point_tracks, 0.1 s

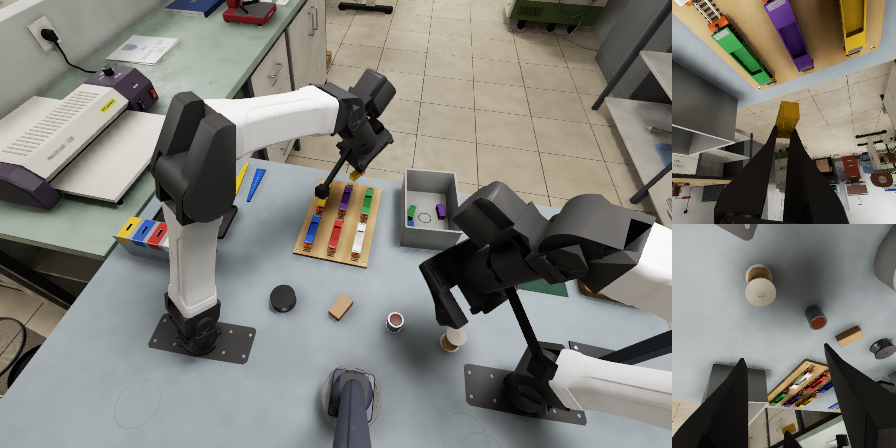R 201 140 521, -25 37 89, -85 36 -39, 75. L 54 -129 747, 31 9 95, -66 -69 28, 14. Camera 636, 0 -59 -80
0: (513.7, 297.0, 0.414)
1: (478.0, 295.9, 0.540)
2: (437.2, 322.7, 0.503)
10: (343.3, 152.6, 0.634)
11: (353.0, 163.2, 0.752)
12: (363.0, 172.5, 0.742)

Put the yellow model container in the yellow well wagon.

0: (513.8, 297.1, 0.414)
1: (478.1, 295.9, 0.540)
2: (437.2, 322.6, 0.503)
10: (329.5, 155.1, 0.637)
11: (336.5, 166.7, 0.757)
12: (347.4, 172.6, 0.750)
